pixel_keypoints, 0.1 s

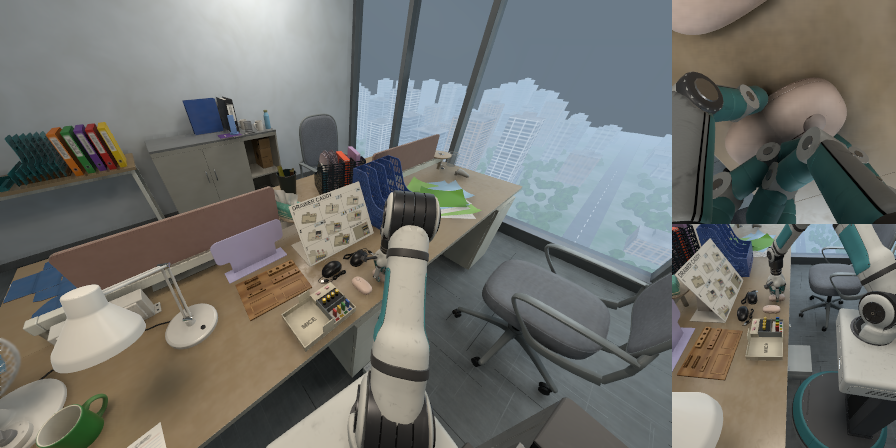R 210 227 1003, 0 80 60, 68 -44 59, 58, tips 0 -33 146, -20 7 91, 23 32 147, -22 32 147, 14 4 117. Base. Camera 1551, 0 -80 -60

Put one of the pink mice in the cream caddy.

R550539485543574490550563482t500512495i500499502m497493498r504490497l503501495 B500500500
